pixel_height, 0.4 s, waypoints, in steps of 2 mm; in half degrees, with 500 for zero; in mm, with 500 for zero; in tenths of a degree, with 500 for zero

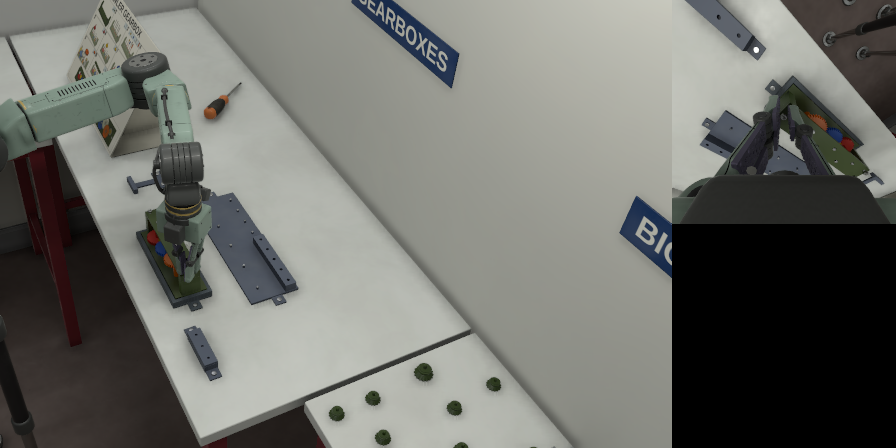R -189 1030 1021, 0 100 0, -94 0 33, 10. Base. Camera 1921, 6 66 75, 100 -9 0

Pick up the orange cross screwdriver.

R186264448500503500506 B500500500
